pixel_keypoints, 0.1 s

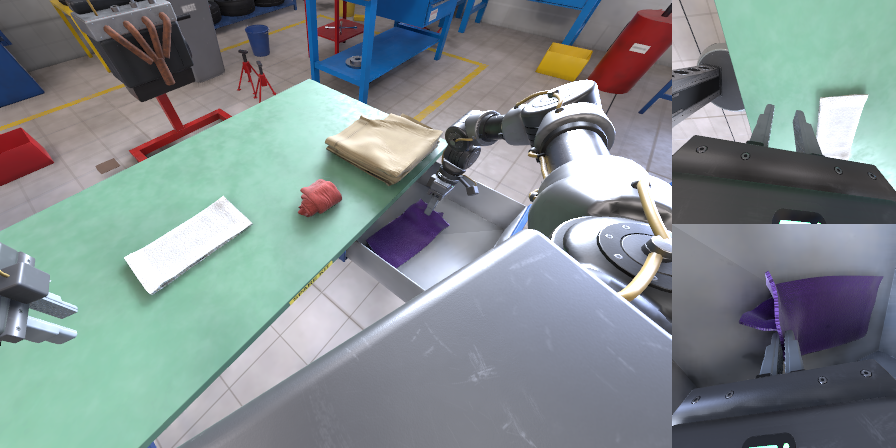R 313 -45 858, -22 75 62, -63 37 -68, 5. L -376 136 352, 0 59 81, -50 -70 51, 28. Base. Head -30 54. Camera 1365, 0 -59 -81

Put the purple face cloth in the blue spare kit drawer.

R610432513593477507591479515 L133595501
